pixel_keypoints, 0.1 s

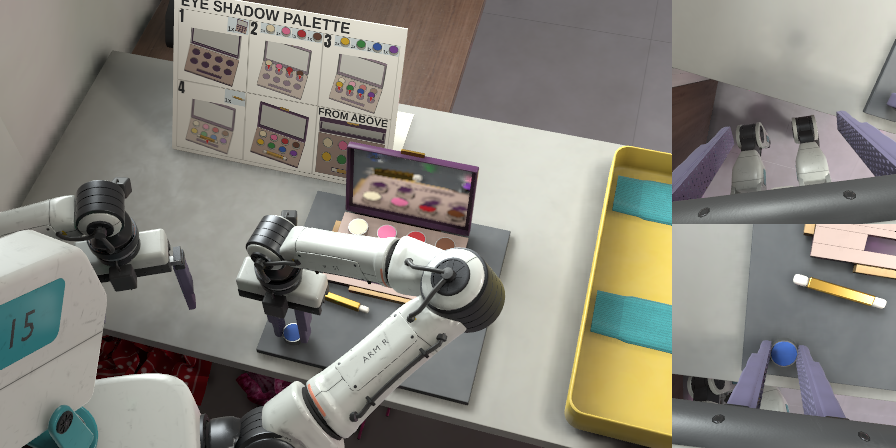R -70 171 1554, 7 56 82, 95 21 -22, 32. L -291 126 1476, 7 56 82, 99 -16 3, 128. Base. Camera 1404, -7 -56 -82

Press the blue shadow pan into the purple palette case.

R448590489444642489469651490 B500500500
